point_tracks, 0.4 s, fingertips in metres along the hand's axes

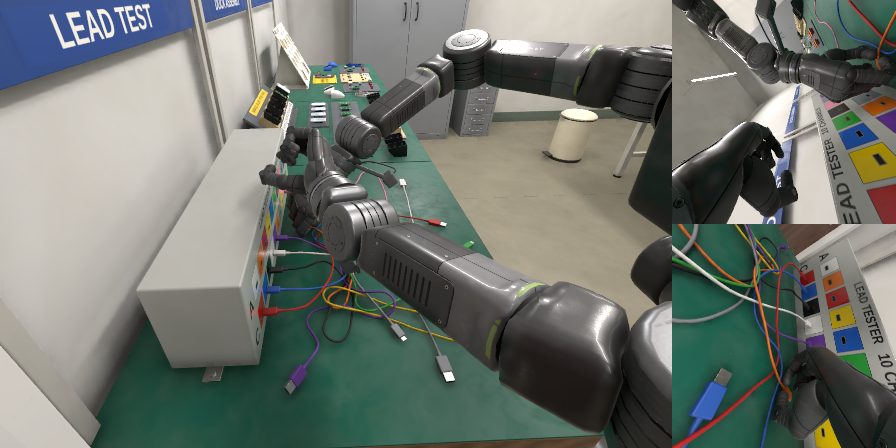R -63 12 753, -33 64 70, -52 49 -70, 2, tips 18 34 105, 20 58 106, 6 43 72, -10 40 64, -21 39 58. L -104 -101 550, -91 -24 35, -41 69 -60, 10, tips 18 -29 106, 17 -65 108, 6 -43 74, -10 -41 66, -22 -39 60. Base. Camera 431, -2 -83 -56
0: (322.8, 189.3, 0.670)
1: (308.5, 226.1, 0.761)
2: (302.7, 231.2, 0.746)
3 thumb: (0.018, 0.034, 0.105)
4 index: (0.020, 0.058, 0.106)
5 middle: (0.006, 0.043, 0.072)
6 ring: (-0.010, 0.040, 0.064)
7 little: (-0.021, 0.039, 0.058)
10: (338.3, 172.8, 0.508)
11: (263.6, 164.1, 0.541)
12: (273.4, 153.2, 0.559)
13 thumb: (0.018, -0.029, 0.106)
14 index: (0.017, -0.065, 0.108)
15 middle: (0.006, -0.043, 0.074)
16 ring: (-0.010, -0.041, 0.066)
17 little: (-0.022, -0.039, 0.060)
base: (0.000, 0.000, 0.000)

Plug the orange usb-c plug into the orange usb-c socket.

0: (322.8, 189.3, 0.669)
1: (309.8, 225.5, 0.762)
2: (302.2, 231.8, 0.743)
3 thumb: (0.018, 0.032, 0.106)
4 index: (0.017, 0.064, 0.109)
5 middle: (0.006, 0.043, 0.075)
6 ring: (-0.010, 0.040, 0.066)
7 little: (-0.021, 0.039, 0.060)
10: (338.2, 173.0, 0.508)
11: (263.6, 164.2, 0.541)
12: (273.4, 153.4, 0.559)
13 thumb: (0.018, -0.029, 0.107)
14 index: (0.017, -0.064, 0.107)
17 little: (-0.021, -0.039, 0.060)
